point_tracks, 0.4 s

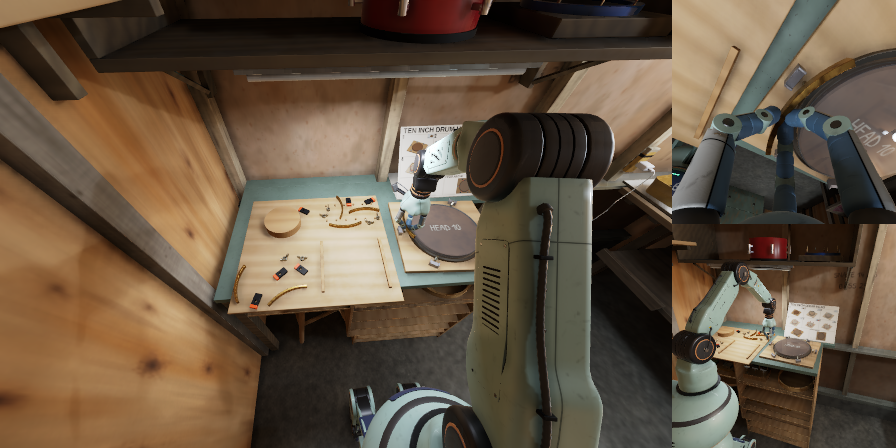R 253 5 792, -1 66 75, 99 -12 11, 4, tips 0 -12 146, 7 6 144, -6 5 144. Base. Head -5 50. Camera 707, 0 -64 -77
0: (416.0, 199.4, 0.701)
1: (403.4, 224.9, 0.790)
2: (409.7, 224.1, 0.793)
3: (0.000, -0.012, 0.146)
4: (0.007, 0.006, 0.144)
5: (-0.006, 0.005, 0.144)
base: (0.000, 0.000, 0.000)
head: (-0.088, 0.872)

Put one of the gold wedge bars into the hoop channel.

0: (425.9, 199.7, 0.717)
1: (413.0, 224.5, 0.807)
2: (418.2, 223.7, 0.809)
3: (0.000, -0.004, 0.142)
4: (0.001, 0.000, 0.140)
5: (-0.002, 0.001, 0.140)
head: (-0.086, 0.872)
